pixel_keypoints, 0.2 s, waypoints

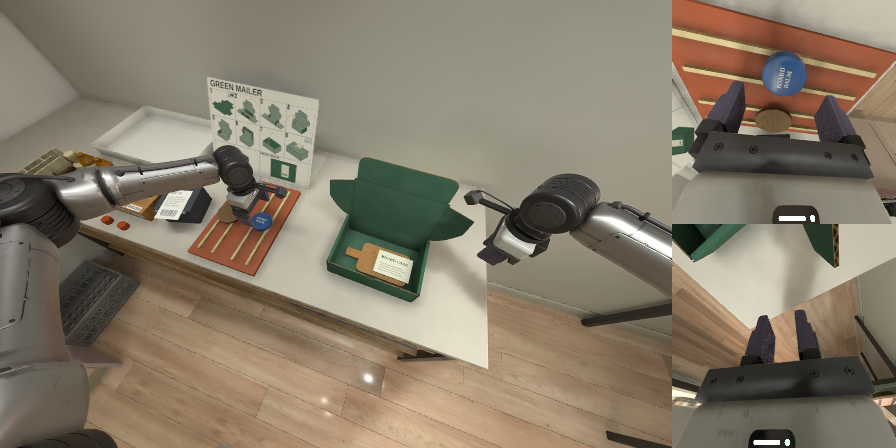R 343 60 494, 0 53 85, 63 -66 41, 28. L -242 -44 673, 0 53 85, -32 81 -50, 87. Base. Head 18 58. Camera 1472, 0 -53 -85

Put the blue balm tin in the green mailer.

R694495499 L406438508411499507428459506 B500500500
